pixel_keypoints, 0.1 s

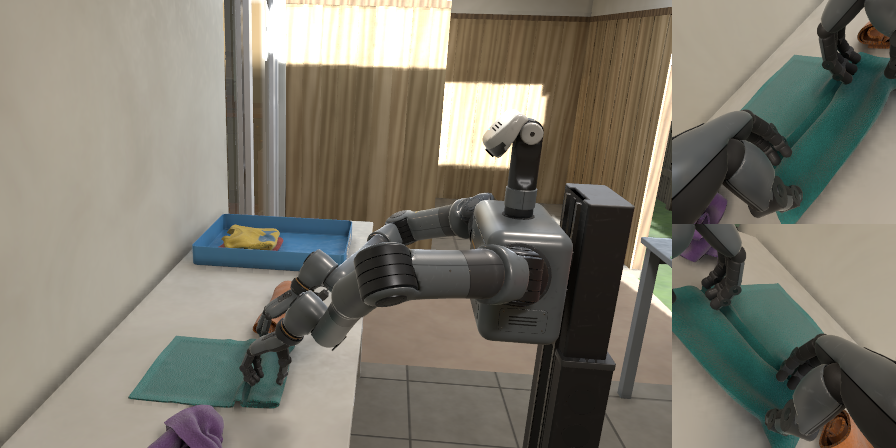R -147 303 1527, -2 95 30, -98 4 -19, 36, tips 17 20 124, 26 73 125, 6 73 124, -15 74 121. L -156 355 1362, -1 95 30, 94 11 -32, 37, tips 17 -20 123, 26 -73 125, 6 -73 124, -15 -74 121. Base. Camera 1605, 3 -95 -30

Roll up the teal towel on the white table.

R448606498456667499434668498t500500500i500499500m500500501r500499500 L438652498446726499424717498t500500500i500501500m500499500r500501500 B500500500
